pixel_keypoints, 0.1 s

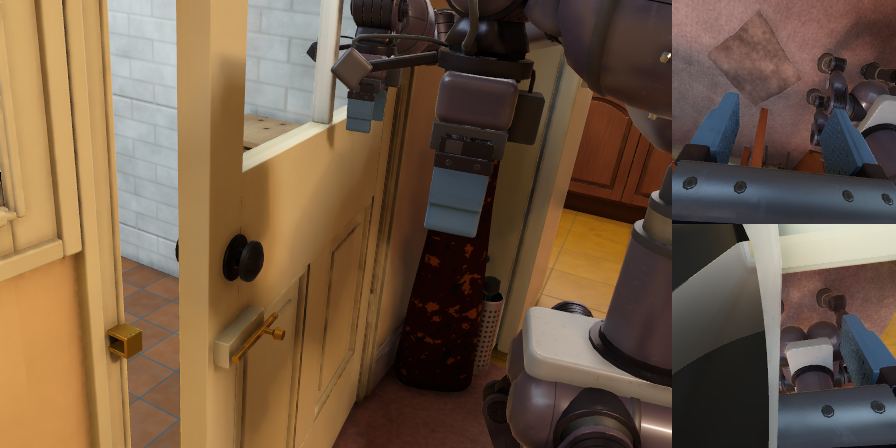R 49 -174 945, -9 92 38, 26 -34 90, 94. L 99 -20 472, -11 92 38, 26 -34 90, 74. Camera 1126, 9 -92 -38

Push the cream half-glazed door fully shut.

R537228500 L640278569603466533596499607
